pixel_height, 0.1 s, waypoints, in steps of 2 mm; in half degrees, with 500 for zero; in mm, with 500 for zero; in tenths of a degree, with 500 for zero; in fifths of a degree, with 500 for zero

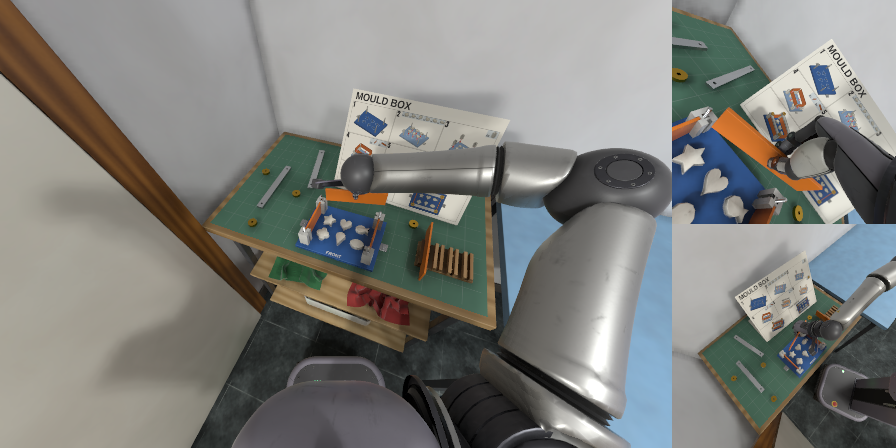R 55 439 414, 0 100 8, 25 -8 96, 1, tips 12 31 105, 20 43 106, 5 46 105, -8 36 47. Base. Head 0 54. Camera 1349, 0 81 58, 100 0 0

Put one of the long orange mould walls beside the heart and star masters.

R350191453500509500499t503511497i500498498m500497499r500499501 B500500499 E501500
